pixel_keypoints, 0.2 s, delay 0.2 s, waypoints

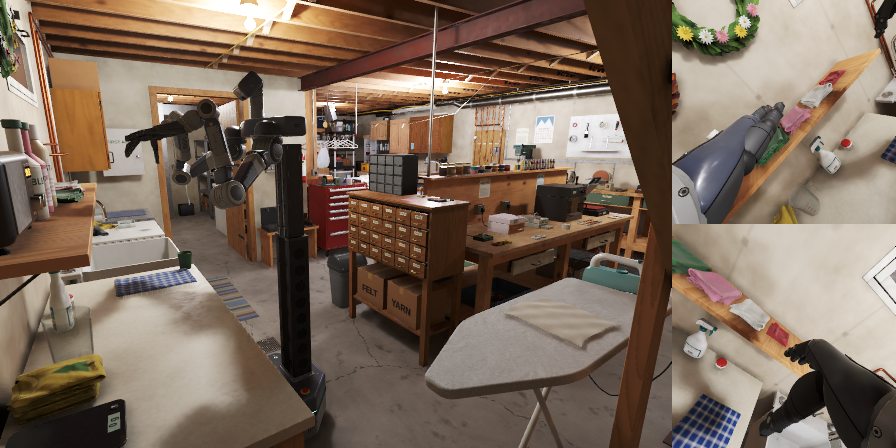R -855 -292 1585, -22 97 7, -81 -14 -57, 96, tips 15 -12 123, 21 106 124, 4 106 126, -13 107 121, -27 101 104. L -625 -245 1260, -37 92 13, 91 33 25, 28, tips 55 -104 74, 27 -144 97, 4 -150 106, -17 -145 97, -40 -123 85. Base. Camera 630, -1 -98 -21

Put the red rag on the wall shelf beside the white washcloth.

R312360500322405500293395500t500500501i500500501m500500500r500500500l499502499 L333346499328398499317392501t500500501m500499498r500500500l500500500 B500500500
